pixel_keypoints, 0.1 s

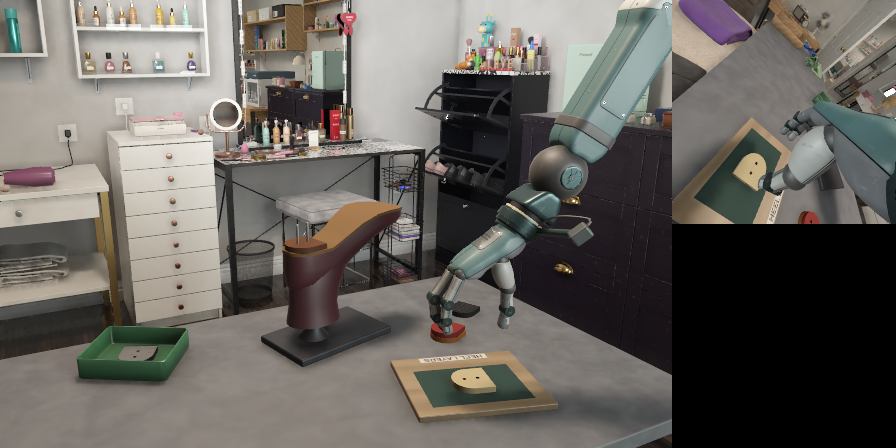R 196 138 858, 0 96 27, -99 4 -16, 70, tips 15 5 124, 22 89 126, 4 89 125. Base. Camera 473, -1 -96 -26

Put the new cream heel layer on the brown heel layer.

R641558511666673510604679510t500500500i500500500m500500500 B500500500
